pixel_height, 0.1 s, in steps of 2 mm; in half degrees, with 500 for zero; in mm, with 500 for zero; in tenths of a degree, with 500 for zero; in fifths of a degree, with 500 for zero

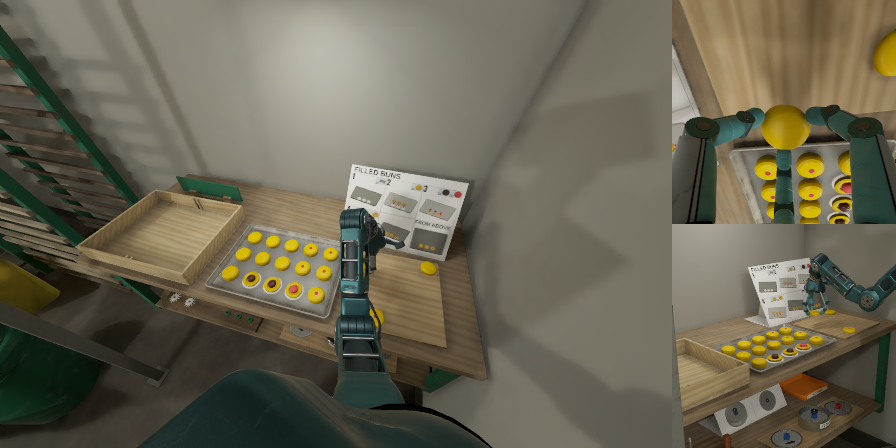R 104 629 452, 1 100 0, -77 1 -64, 52, tips 0 -33 152, 30 17 152, -31 18 153. Base. Head 47 45. Camera 1518, 0 71 71, 100 0 0

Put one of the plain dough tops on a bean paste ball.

R350260445500491500485t500502500i497498499m504498499 B500500500
